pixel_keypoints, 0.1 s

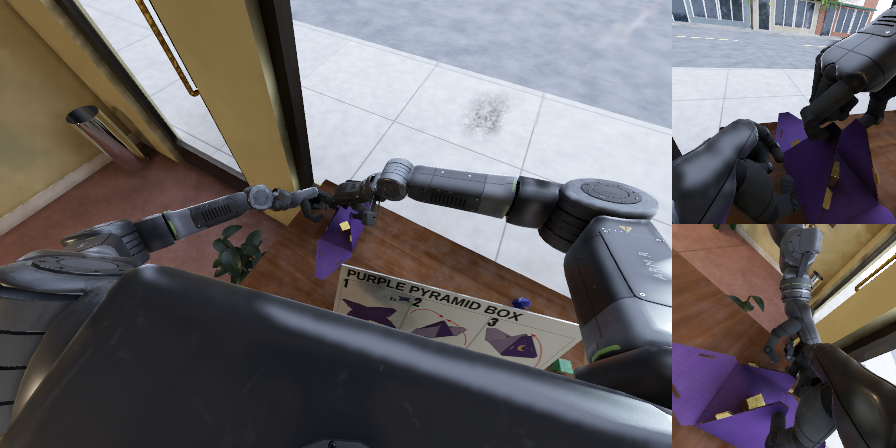R 28 -30 667, 0 48 88, -90 -38 21, 30, tips 16 16 107, 16 78 108, 7 44 74, -10 40 66, -21 39 59. L -33 -32 726, 61 61 50, -49 79 -36, 9, tips 18 -30 107, 18 -64 108, 6 -44 74, -10 -40 66, -21 -39 60. Base. Head 15 61. Camera 664, 0 -48 -88

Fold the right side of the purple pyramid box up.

R510447500519490498498477503t500485516i498519516m500500500r500500500l500500500 L464446500486491498492477502t500500500i500500500m500500500r500500500l500500500 B500500500
